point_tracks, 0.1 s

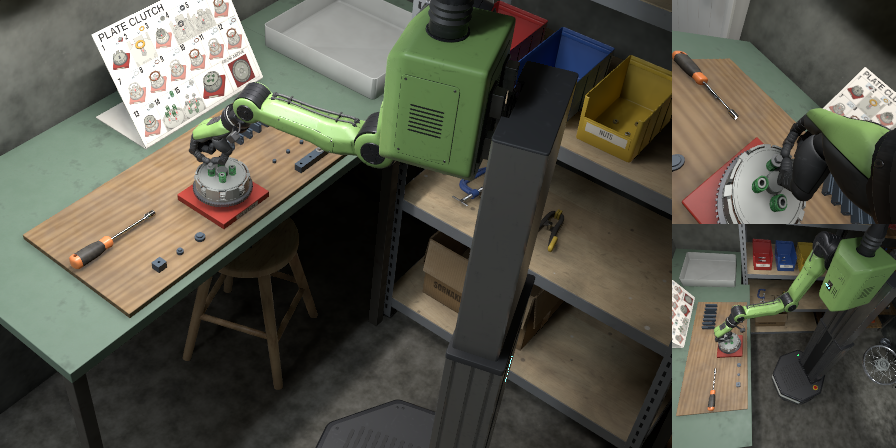R -282 -135 2096, -4 73 69, -91 -31 28, 0, tips 15 38 106, 21 52 108, 7 45 70, -10 42 62. Base. Camera 2317, 4 -73 -69
0: (206.9, 120.2, 2.013)
1: (213.8, 164.3, 2.093)
2: (206.1, 161.7, 2.099)
3: (0.015, 0.038, 0.106)
4: (0.021, 0.052, 0.108)
5: (0.007, 0.045, 0.070)
6: (-0.010, 0.042, 0.062)
base: (0.000, 0.000, 0.000)

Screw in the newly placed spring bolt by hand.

0: (206.9, 121.2, 2.012)
1: (214.1, 165.3, 2.092)
2: (206.2, 162.7, 2.097)
3: (0.020, 0.039, 0.105)
4: (0.019, 0.052, 0.107)
5: (0.007, 0.045, 0.069)
